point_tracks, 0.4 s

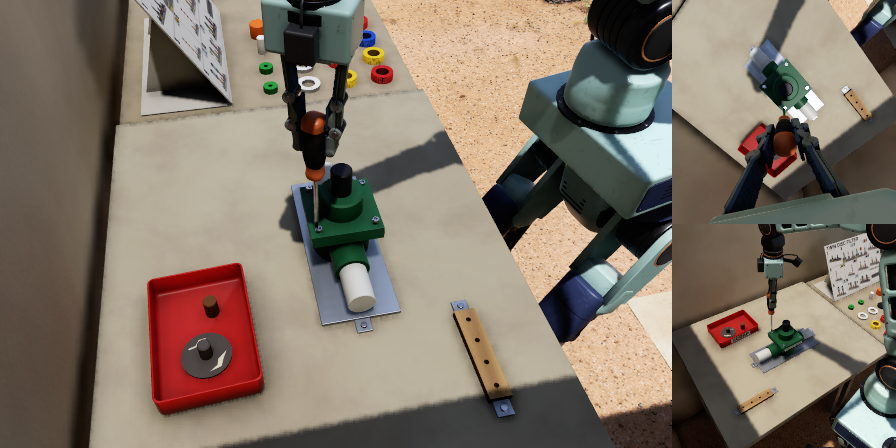R -25 -111 710, -2 68 74, 96 22 -18, 28. Base. Camera 717, 1 -67 -74
0: (313.5, 47.0, 0.621)
1: (296.3, 130.3, 0.714)
2: (333.3, 137.7, 0.705)
base: (0.000, 0.000, 0.000)

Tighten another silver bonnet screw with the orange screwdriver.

0: (313.4, 52.5, 0.625)
1: (309.1, 135.0, 0.718)
2: (322.2, 140.7, 0.710)
